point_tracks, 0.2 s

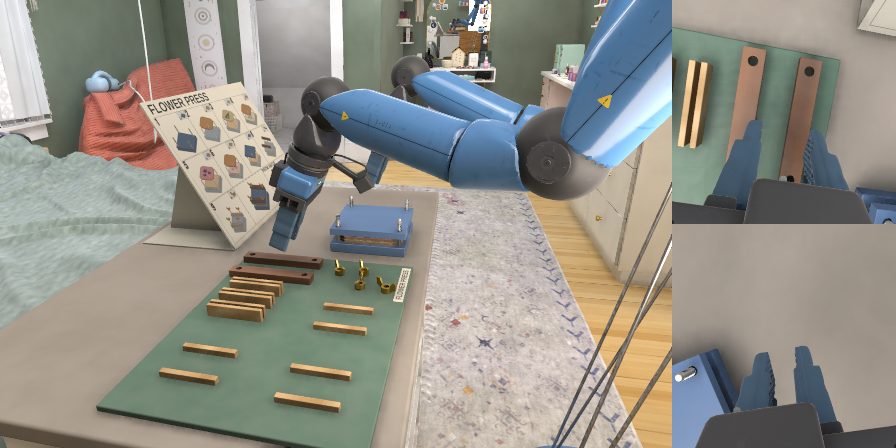R 76 -98 1038, -30 83 47, 44 -31 84, 20. L -83 19 784, -32 84 44, 25 -37 89, 36. Base. Camera 362, -2 -93 -36
0: (390.7, 124.9, 0.982)
1: (367.2, 179.4, 1.022)
2: (374.3, 175.0, 1.055)
10: (305.4, 168.3, 0.732)
11: (289.5, 228.2, 0.809)
12: (277.4, 241.8, 0.759)
base: (0.000, 0.000, 0.000)

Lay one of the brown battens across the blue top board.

0: (390.0, 124.7, 0.983)
1: (366.8, 179.0, 1.023)
2: (373.9, 174.4, 1.057)
10: (310.3, 168.6, 0.751)
11: (294.0, 227.8, 0.827)
12: (282.6, 240.6, 0.776)
